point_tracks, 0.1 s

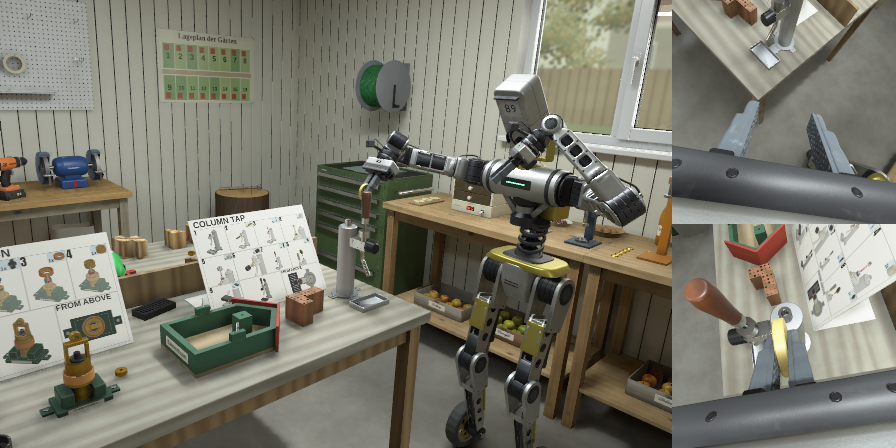R 96 -105 1670, -53 81 -24, -67 -22 71, 9. L 474 -138 1525, -68 65 33, 21 -25 95, 52. Base. Camera 672, 4 -96 -26
0: (383.2, 161.8, 1.699)
1: (367.6, 191.6, 1.660)
2: (361.3, 190.0, 1.680)
10: (527.4, 148.0, 1.486)
11: (493.9, 174.4, 1.559)
12: (495.9, 178.4, 1.491)
base: (0.000, 0.000, 0.000)

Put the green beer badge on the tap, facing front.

0: (376.5, 164.0, 1.680)
1: (359.6, 193.9, 1.643)
2: (355.2, 192.7, 1.658)
10: (527.3, 148.1, 1.486)
11: (493.8, 174.5, 1.559)
12: (495.8, 178.5, 1.491)
